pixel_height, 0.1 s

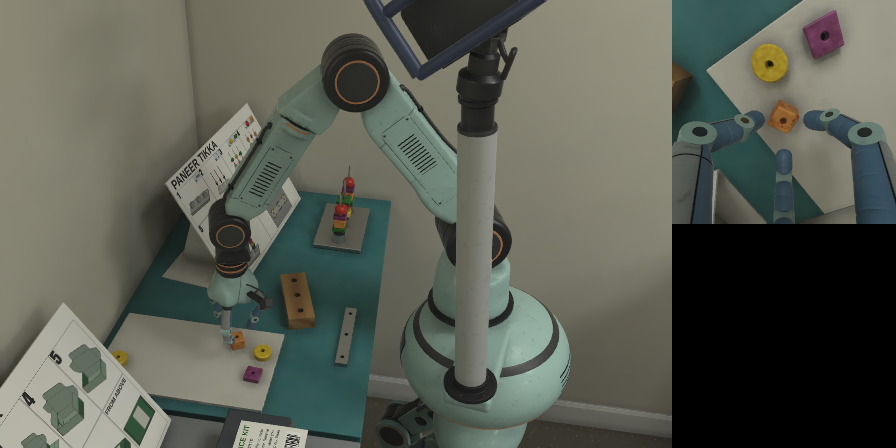R -163 919 934, -1 100 0, -93 -1 -36, 44, tips 0 -30 147, 26 15 147, -26 15 147. Base. Camera 978, 2 58 82, 100 -4 0

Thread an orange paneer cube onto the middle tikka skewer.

R234326056500499500501t500500500i500500500m500501500 B500500500
